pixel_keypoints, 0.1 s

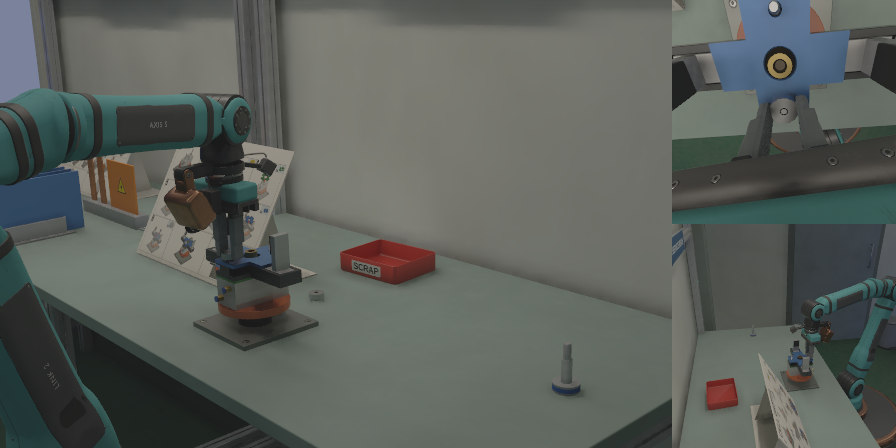R -181 45 1513, 4 96 27, 75 15 -64, 27. Camera 584, -4 -96 -26

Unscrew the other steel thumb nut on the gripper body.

R389435500382533502405542498
